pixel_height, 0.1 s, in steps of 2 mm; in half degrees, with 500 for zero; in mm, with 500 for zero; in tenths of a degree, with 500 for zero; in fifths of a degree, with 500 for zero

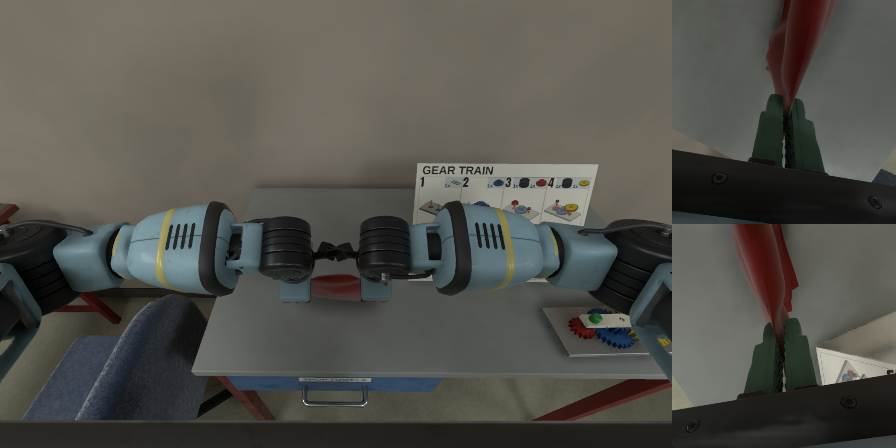R 66 487 326, 0 93 38, 0 -38 93, 5. L -67 488 324, 1 93 37, 0 37 -93, 5. Base. Head 0 45. Camera 1428, 0 71 71, 100 0 0

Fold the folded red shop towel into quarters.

R368301459500500500502 L302302459499500500502 B500500500
